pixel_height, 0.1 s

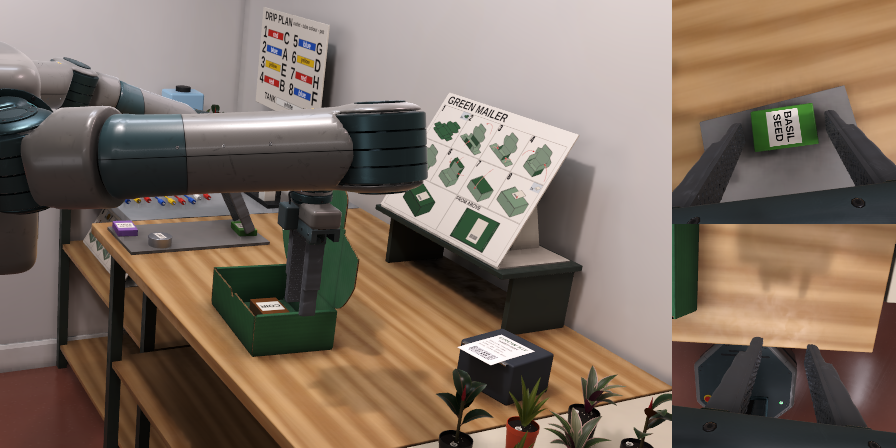R 4 547 1354, 0 100 0, 42 0 -91, 46. L -154 685 2169, 41 90 18, 40 0 -92, 88. Base. Camera 721, 3 29 96, 99 -11 0

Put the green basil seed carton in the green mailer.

R299300174 L241223028501500500500 B500500500
